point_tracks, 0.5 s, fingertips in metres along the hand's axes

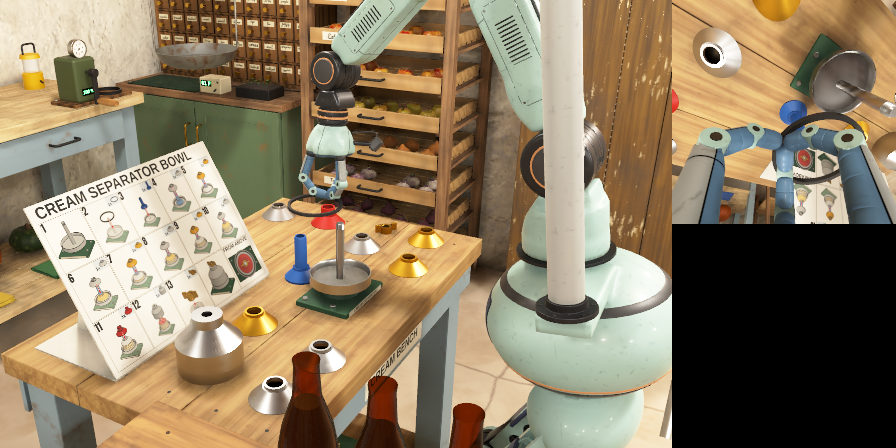R -17 -52 1413, -6 95 29, -50 22 -84, 3, tips 0 -11 133, 7 5 133, -7 5 133. Base. Camera 1480, 0 -92 -39
0: (330.2, 137.7, 1.378)
1: (329.3, 195.9, 1.423)
2: (323.5, 198.1, 1.403)
3 thumb: (0.000, -0.011, 0.133)
4 index: (0.007, 0.005, 0.133)
5 middle: (-0.007, 0.005, 0.133)
base: (0.000, 0.000, 0.000)

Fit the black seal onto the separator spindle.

0: (348.4, 150.8, 1.315)
1: (347.1, 211.4, 1.358)
2: (342.0, 213.6, 1.342)
3 thumb: (0.000, -0.004, 0.129)
4 index: (-0.001, -0.001, 0.126)
5 middle: (0.001, 0.000, 0.126)
